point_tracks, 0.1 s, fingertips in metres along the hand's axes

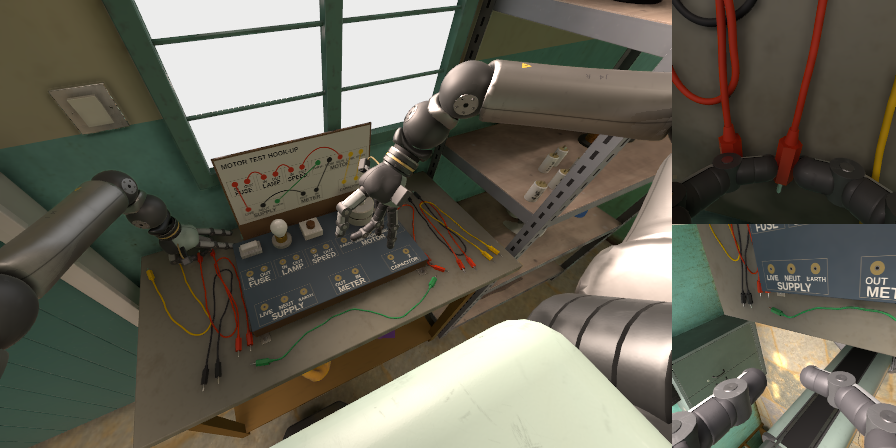R 28 16 521, -54 78 31, 72 23 65, 22, tips 0 -21 145, 23 102 129, 0 19 147, -23 102 129. L -402 97 785, 8 54 84, -86 46 -21, 8, tips 0 15 130, 23 -98 133, 0 -11 131, -23 -103 129. Base. Head -24 49. Camera 663, 0 -65 -76
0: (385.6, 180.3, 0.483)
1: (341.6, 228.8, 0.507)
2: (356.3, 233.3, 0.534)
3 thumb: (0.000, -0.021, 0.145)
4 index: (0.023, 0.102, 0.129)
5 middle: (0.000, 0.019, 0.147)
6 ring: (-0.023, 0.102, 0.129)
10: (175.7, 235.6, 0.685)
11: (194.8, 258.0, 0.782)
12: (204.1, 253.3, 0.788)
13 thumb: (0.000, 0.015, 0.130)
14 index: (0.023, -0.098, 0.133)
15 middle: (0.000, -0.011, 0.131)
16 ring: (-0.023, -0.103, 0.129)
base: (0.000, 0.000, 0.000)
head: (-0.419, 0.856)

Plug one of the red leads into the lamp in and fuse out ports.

0: (385.5, 180.3, 0.483)
1: (341.5, 228.8, 0.507)
2: (356.2, 233.3, 0.534)
10: (175.7, 235.7, 0.685)
11: (196.2, 257.4, 0.784)
12: (202.7, 254.1, 0.788)
13 thumb: (0.000, 0.013, 0.128)
14 index: (0.023, -0.097, 0.134)
15 middle: (0.000, -0.005, 0.127)
16 ring: (-0.023, -0.097, 0.134)
